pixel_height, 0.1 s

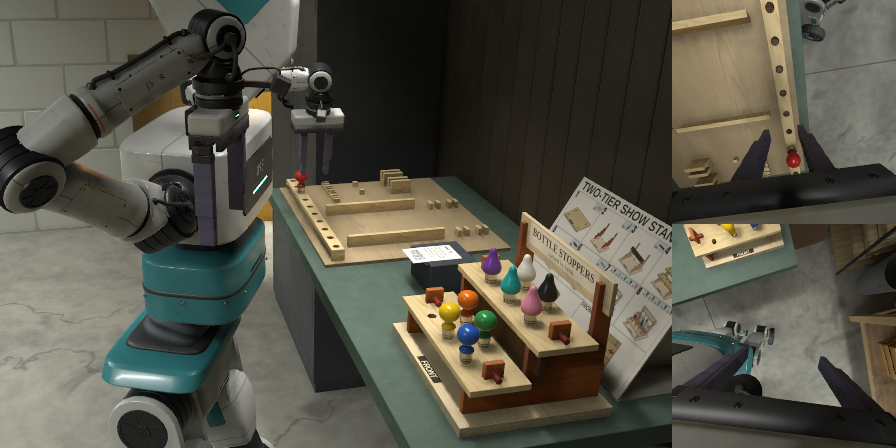R -153 414 1046, 0 100 0, -17 0 -99, 128. L -45 640 1978, -5 98 19, -97 -1 -25, 50. Base. Camera 786, 1 37 93, 100 -2 0

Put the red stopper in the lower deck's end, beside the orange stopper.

R223217372 L307163143505499501500
